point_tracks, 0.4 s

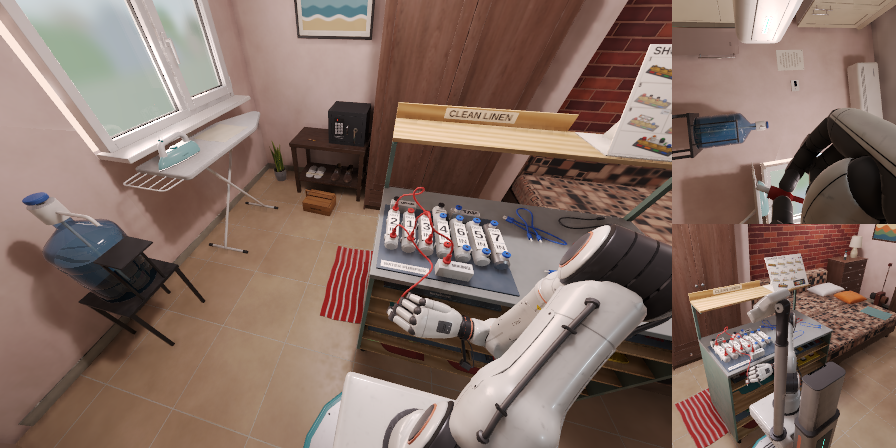R 189 274 745, -58 -17 80, -79 -15 -60, 0, tips 25 52 154, 26 79 156, 9 64 90, -14 61 80, -31 60 72. Base. Head 14 43. Camera 1541, 0 -73 -69
0: (424.3, 324.7, 0.649)
1: (393.8, 305.3, 0.751)
2: (390.0, 305.7, 0.739)
3: (0.025, 0.052, 0.154)
4: (0.026, 0.079, 0.156)
5: (0.009, 0.064, 0.090)
6: (-0.014, 0.061, 0.080)
7: (-0.031, 0.060, 0.072)
base: (0.000, 0.000, 0.000)
head: (0.236, 0.757)

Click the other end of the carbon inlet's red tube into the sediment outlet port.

0: (440.1, 327.2, 0.552)
1: (402.4, 304.5, 0.653)
2: (398.2, 305.1, 0.641)
3: (0.028, 0.076, 0.141)
4: (0.031, 0.056, 0.142)
6: (-0.014, 0.061, 0.079)
